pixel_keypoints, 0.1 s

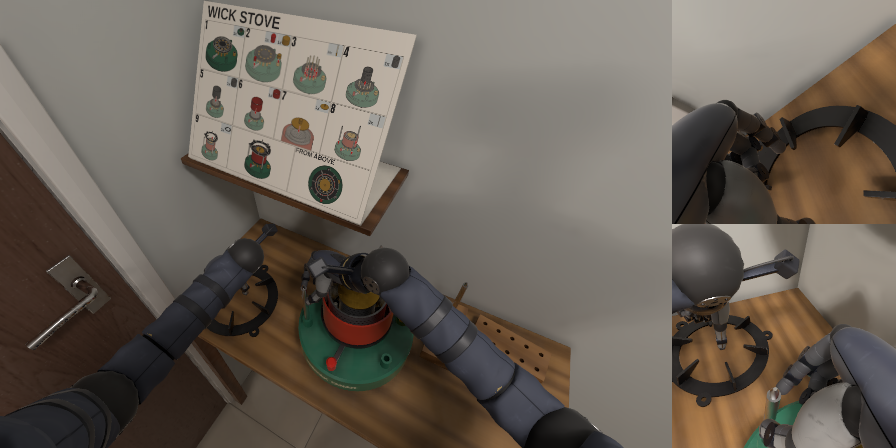R -58 136 656, -46 71 54, -29 -69 66, 13, tips 15 27 125, 15 66 125, 7 43 73, -10 40 64, -21 39 58. L -264 155 824, 0 69 72, 88 34 -33, 41, tips 15 -8 125, 15 -86 126, 6 -44 74, -10 -40 66, -21 -39 60. Base. Camera 770, 0 -69 -72

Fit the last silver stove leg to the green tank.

R498532480473604479468580486t500500500i500500500m500500500r500500501l500500502 L384545500407597498387580501t500500500i500500500m500500499r500500500l500500500 B500500500
